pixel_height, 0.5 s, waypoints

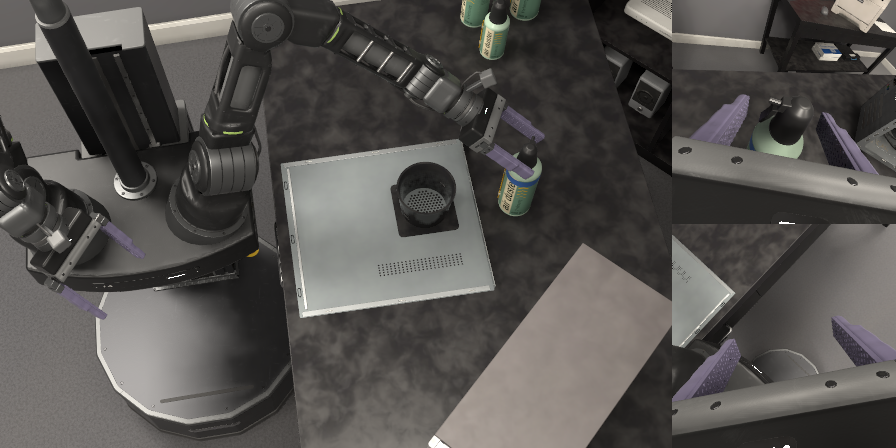R -432 1398 584, 51 83 -22, -46 4 -89, 110. L 308 1495 874, 80 49 -35, -33 -14 -93, 82. Camera 1683, -4 90 44, 100 4 0

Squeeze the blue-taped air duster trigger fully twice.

R116281285500500500500 L508137218
